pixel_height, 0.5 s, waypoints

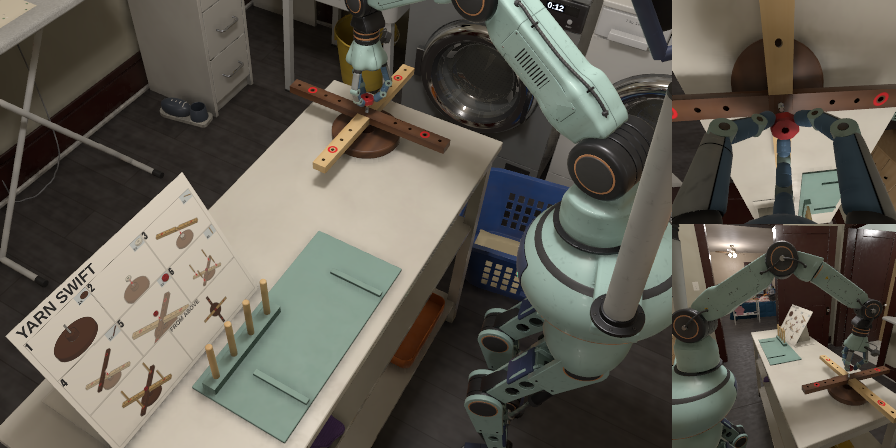R 76 1053 1320, 4 99 -11, 45 -11 -89, 28, tips 0 -20 146, 19 11 146, -21 12 146. Base. Camera 1182, 0 76 65, 100 0 0

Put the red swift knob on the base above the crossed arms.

R367096123501499500485t500515493i480491490m520490490
